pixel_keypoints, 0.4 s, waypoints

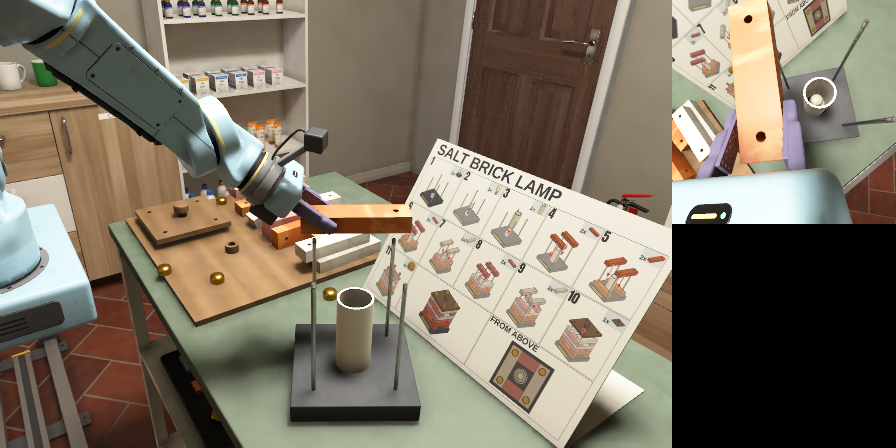R -13 -1 690, 78 55 30, 2 45 -89, 40. Base. Camera 544, 2 -89 -46

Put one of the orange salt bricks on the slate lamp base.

R412433490487497485487523497 B500500500
